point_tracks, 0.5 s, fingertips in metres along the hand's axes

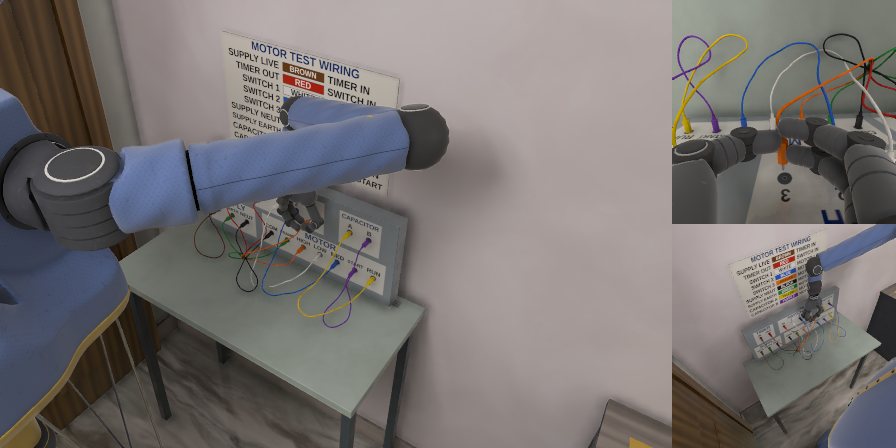R -99 9 1564, 1 76 65, -79 -40 47, 0, tips 0 -14 159, 15 3 160, -15 13 161. Camera 1178, 3 -79 -61
0: (298.0, 192.6, 1.486)
1: (302.9, 227.4, 1.560)
2: (297.6, 224.6, 1.569)
3 thumb: (0.000, -0.014, 0.159)
4 index: (0.015, 0.003, 0.160)
5 middle: (-0.015, 0.013, 0.161)

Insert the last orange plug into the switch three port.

0: (298.2, 191.4, 1.488)
1: (303.5, 225.9, 1.563)
2: (298.2, 223.2, 1.572)
3 thumb: (0.000, 0.001, 0.150)
4 index: (0.015, -0.007, 0.154)
5 middle: (-0.015, -0.002, 0.153)
